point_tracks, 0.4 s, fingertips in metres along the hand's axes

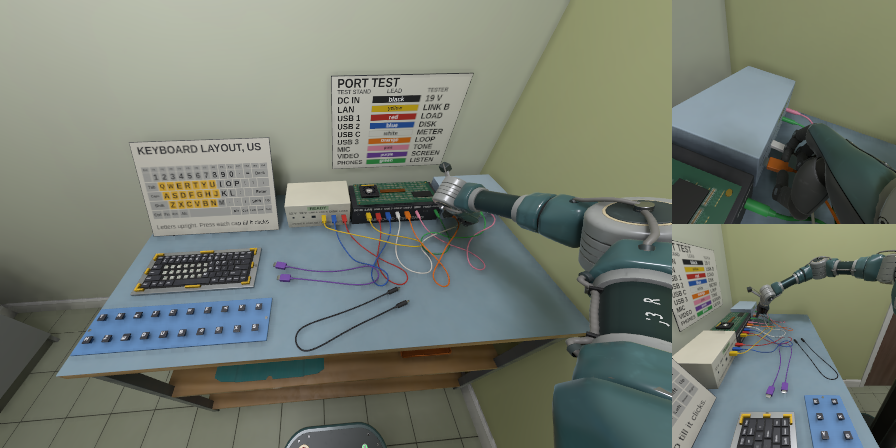R 404 -25 772, 0 37 93, 100 -4 1, 4, tips 17 33 106, 20 59 109, 7 46 62, -10 43 55, -22 42 51. Base. Head -4 45. Camera 573, 0 -71 -71
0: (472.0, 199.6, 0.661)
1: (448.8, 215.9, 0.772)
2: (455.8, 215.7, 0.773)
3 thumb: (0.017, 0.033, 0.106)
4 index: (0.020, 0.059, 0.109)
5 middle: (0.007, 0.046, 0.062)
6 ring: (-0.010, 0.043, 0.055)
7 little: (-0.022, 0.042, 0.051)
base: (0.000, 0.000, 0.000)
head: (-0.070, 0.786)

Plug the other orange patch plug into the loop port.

0: (471.5, 199.3, 0.662)
1: (448.9, 215.6, 0.773)
2: (454.6, 215.4, 0.774)
3 thumb: (0.021, 0.053, 0.095)
4 index: (0.023, 0.038, 0.095)
6 ring: (-0.010, 0.043, 0.056)
7 little: (-0.022, 0.042, 0.050)
